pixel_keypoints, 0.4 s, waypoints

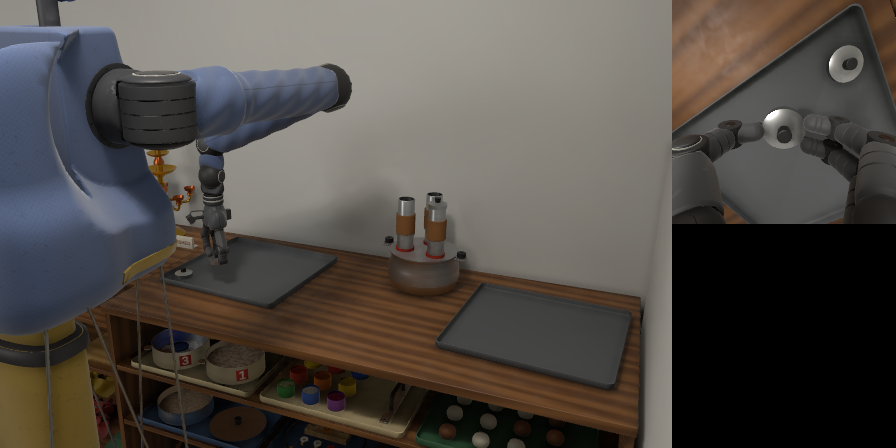R -361 106 1988, 0 94 34, -43 -30 85, 44, tips 0 -35 160, 15 32 160, -15 31 160. Base. Camera 823, -1 -95 -32

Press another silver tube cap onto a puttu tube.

R421458492425518495420511489t500515494i500486494m500487495 B500500500
